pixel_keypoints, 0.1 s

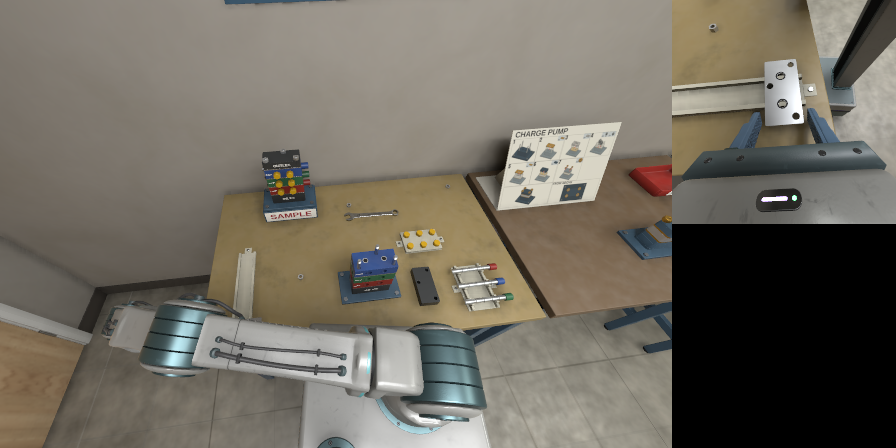R -335 307 748, 70 35 62, 12 80 -59, 66. Base. Camera 808, 0 -59 -80

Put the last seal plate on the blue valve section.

R338652500384646485382671516 B500500500
